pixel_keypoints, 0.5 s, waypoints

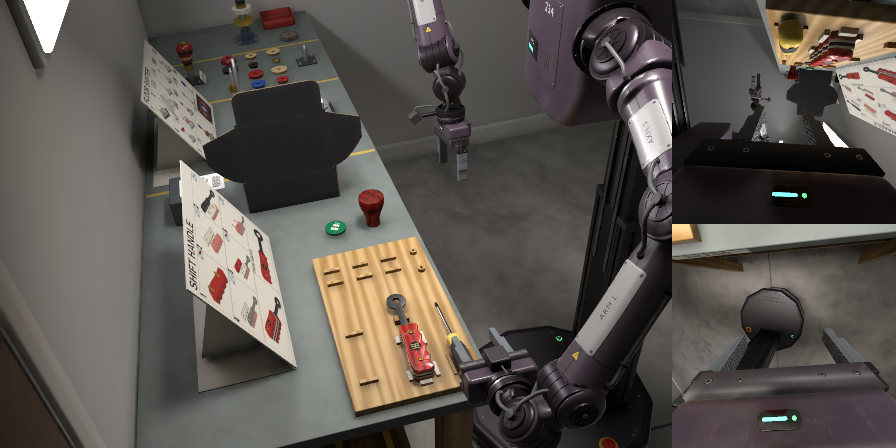R 287 -141 1615, 12 87 47, -23 -44 87, 110. L 235 196 1103, -18 -42 89, -97 20 -10, 56. Base. Camera 1851, -10 -78 -62

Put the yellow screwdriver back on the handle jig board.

done
